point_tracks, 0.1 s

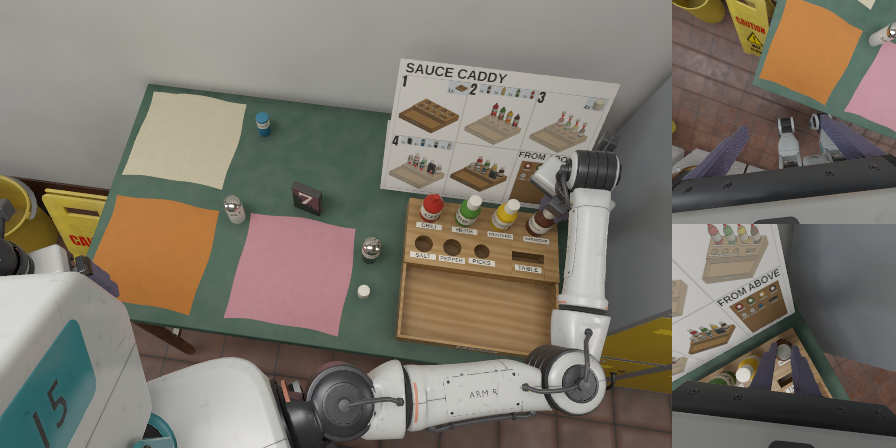R 429 -27 978, 20 19 96, 69 66 -28, 24. L -438 132 815, -1 39 92, 93 -33 15, 128. Base. Camera 1838, 1 -40 -92
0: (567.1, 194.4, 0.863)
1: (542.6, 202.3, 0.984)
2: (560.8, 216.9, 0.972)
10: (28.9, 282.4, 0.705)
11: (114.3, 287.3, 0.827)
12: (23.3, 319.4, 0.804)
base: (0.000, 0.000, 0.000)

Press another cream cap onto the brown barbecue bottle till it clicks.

0: (566.3, 195.2, 0.865)
1: (537.6, 199.3, 0.990)
2: (564.8, 221.2, 0.972)
10: (28.8, 282.6, 0.705)
11: (114.3, 287.4, 0.827)
12: (23.3, 319.5, 0.804)
